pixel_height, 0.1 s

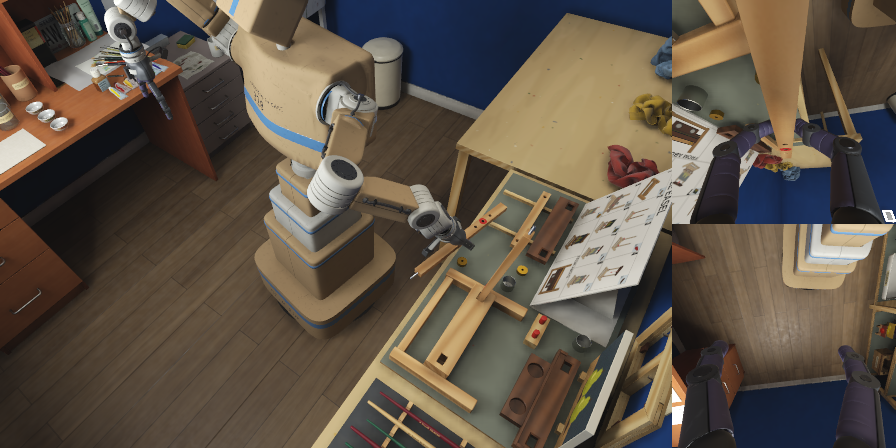R -566 768 1066, 0 100 0, 67 0 -74, 126, tips 0 -74 146, 0 74 147. L 274 999 715, 45 82 36, -62 0 78, 17, tips 0 17 145, 0 -16 145. Base. Camera 1100, -5 79 62, 100 6 0

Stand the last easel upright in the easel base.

R156102332500500500500 L460237101500500500485t500471483i500543472 B506502471
